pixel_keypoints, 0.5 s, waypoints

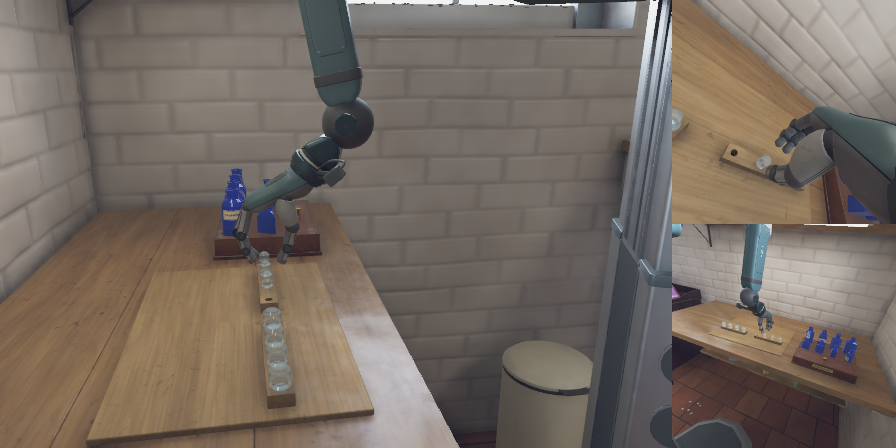R -106 47 853, -4 96 28, -99 -7 8, 29, tips 15 25 124, 24 69 125, 6 69 125. Camera 1159, 0 -96 -28

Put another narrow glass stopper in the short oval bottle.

R432467508448580507414577507t500500500i500500500m500500500
